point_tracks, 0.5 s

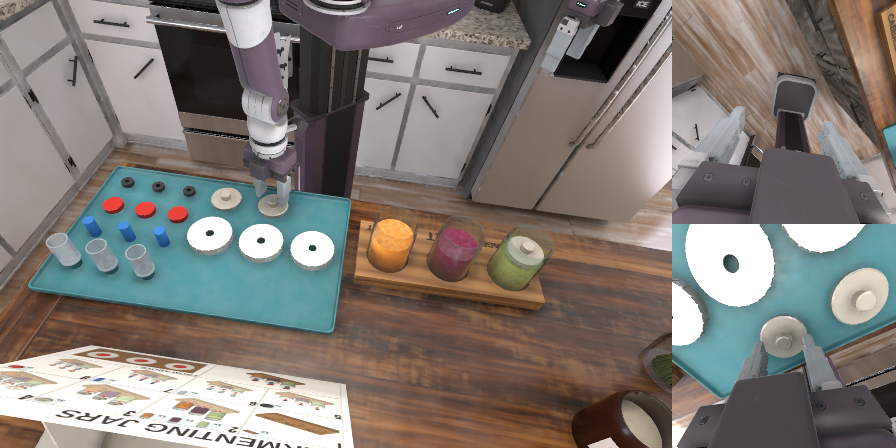R -136 -64 818, -8 65 76, -89 -39 25, 46. L 465 -342 782, -8 64 76, -77 45 -45, 94. Base. Camera 641, 8 -64 -76
0: (268.2, 148.3, 0.727)
1: (284.6, 198.9, 0.809)
2: (258.6, 187.4, 0.826)
10: (597.4, -8.7, 0.691)
11: (547.8, 63.2, 0.757)
12: (575.8, 49.3, 0.808)
base: (0.000, 0.000, 0.000)

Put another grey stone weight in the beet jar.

0: (269.5, 155.6, 0.740)
1: (285.1, 204.7, 0.822)
2: (259.4, 193.3, 0.838)
10: (597.4, -8.7, 0.691)
11: (547.7, 63.3, 0.756)
12: (575.7, 49.4, 0.808)
